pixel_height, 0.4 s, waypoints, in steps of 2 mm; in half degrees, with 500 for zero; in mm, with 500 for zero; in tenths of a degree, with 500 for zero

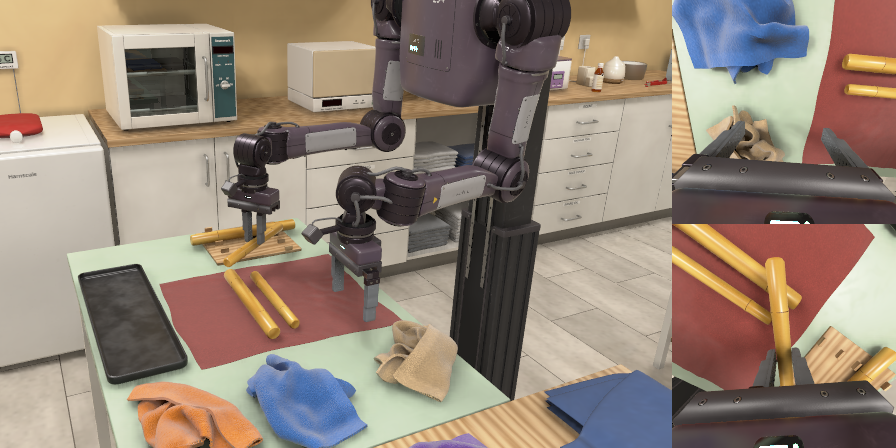R -175 594 1377, 0 100 0, -91 0 41, 22. L 43 560 1028, 0 100 0, -45 0 90, 110. Base. Camera 1482, 1 38 93, 100 -2 0

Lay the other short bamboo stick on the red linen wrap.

R258255441500443500496 L352298461500500500500 B500500500
